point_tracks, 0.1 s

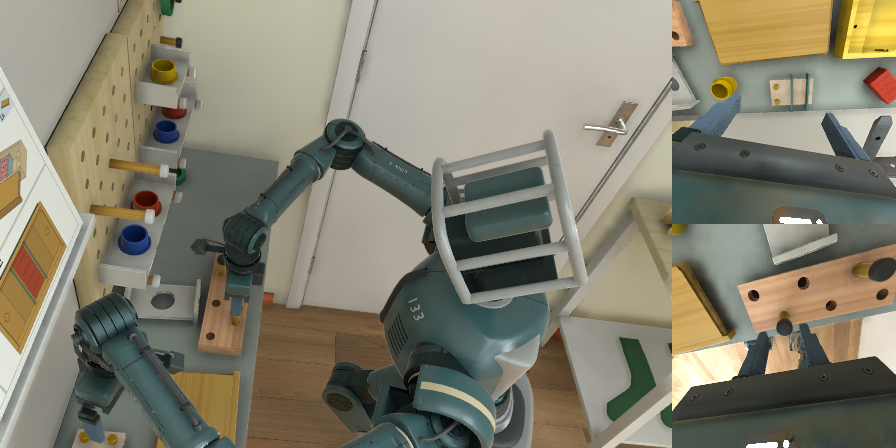R -201 156 1228, -18 67 72, 1 -73 68, 41. L -329 265 910, -18 67 72, -28 66 -69, 110. Base. Camera 1133, 18 -67 -72
0: (240.6, 262.7, 1.142)
1: (234.6, 311.8, 1.207)
2: (238.3, 287.2, 1.249)
10: (111.0, 357.4, 0.824)
11: (93.8, 437.2, 0.864)
12: (139.3, 362.7, 0.955)
base: (0.000, 0.000, 0.000)

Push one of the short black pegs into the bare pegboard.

0: (240.7, 262.8, 1.143)
1: (234.6, 312.0, 1.208)
2: (238.2, 287.5, 1.250)
10: (111.0, 357.5, 0.824)
11: (93.8, 437.3, 0.864)
12: (139.3, 362.7, 0.955)
